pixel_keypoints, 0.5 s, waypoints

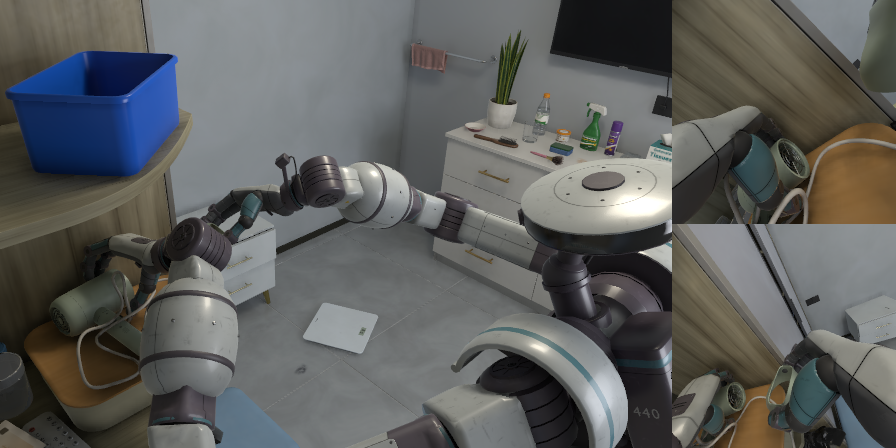R -251 24 1157, -67 71 -20, -56 -31 77, 67, tips 21 14 154, 30 101 155, 6 103 154. L -426 126 1076, -54 74 40, 73 65 -21, 87, tips 21 -5 153, 30 -112 155, 6 -112 154. Camera 781, 3 -87 -49

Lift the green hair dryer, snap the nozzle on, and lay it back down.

R419455500385524505372508496t506556483i499462491m501479495 L304529500293618503266576498t501485500i500506500m500505500
